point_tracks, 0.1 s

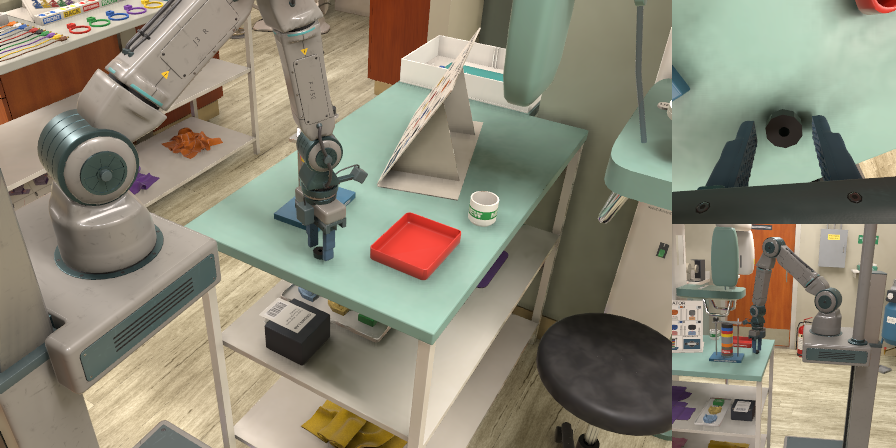R -31 46 1326, 0 82 57, 57 47 -67, 44. Base. Camera 820, 0 -82 -57
0: (319.0, 195.6, 1.258)
1: (310.9, 238.4, 1.348)
2: (328.5, 254.2, 1.305)
base: (0.000, 0.000, 0.000)

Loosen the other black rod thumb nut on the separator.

0: (323.4, 178.2, 1.249)
1: (314.1, 222.2, 1.339)
2: (330.3, 239.2, 1.292)
